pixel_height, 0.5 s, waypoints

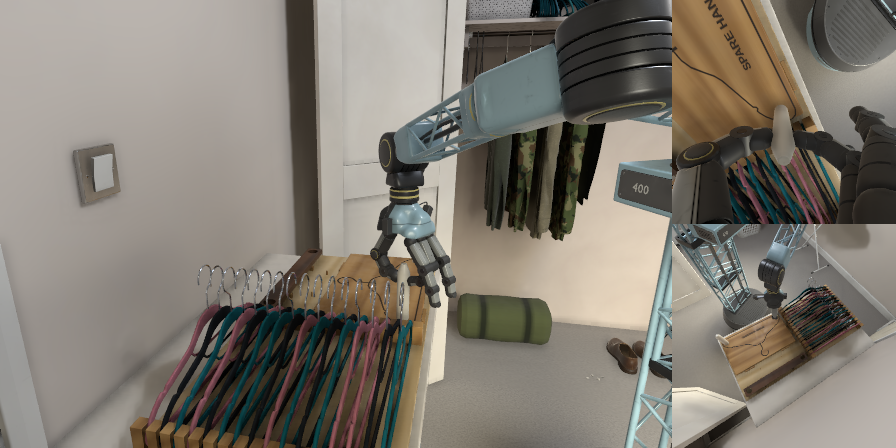R 140 423 939, 2 100 -4, 72 -5 -69, 20, tips 0 -24 157, 30 94 176, 0 19 159, -30 95 176. Base. Camera 541, 0 30 96, 100 1 0

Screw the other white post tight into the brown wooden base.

R404281118500499500502t500499500i500500500m500501500r500500500
